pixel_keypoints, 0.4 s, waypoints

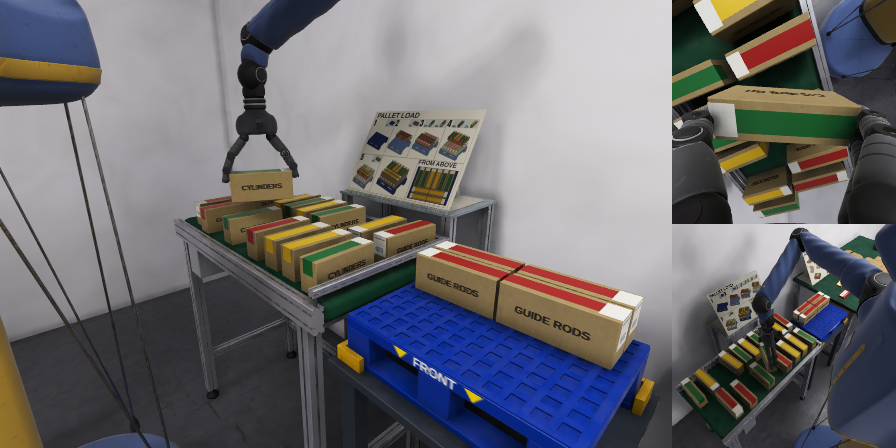R -215 -142 1049, 2 95 30, -97 9 -22, 152, tips 0 -97 173, 15 97 174, -15 96 174. Base. Camera 372, -2 -96 -30

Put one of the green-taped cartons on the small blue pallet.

R445363411480433382417433445t500532510i500473509m500477508 B500500500
